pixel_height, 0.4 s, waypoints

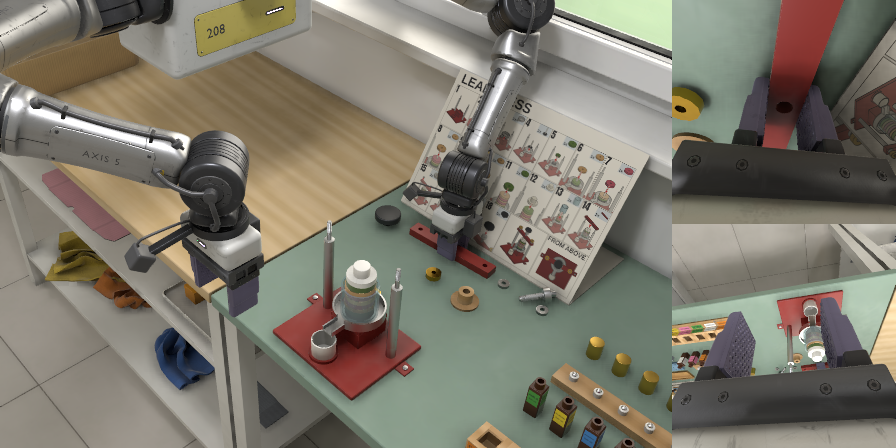R -124 668 700, 0 100 0, -68 0 73, 60. L 248 978 1148, 0 100 0, 68 0 73, 28. Base. Camera 994, 1 63 78, 100 -2 0

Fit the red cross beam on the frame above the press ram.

L429221136500502500474 B500500500
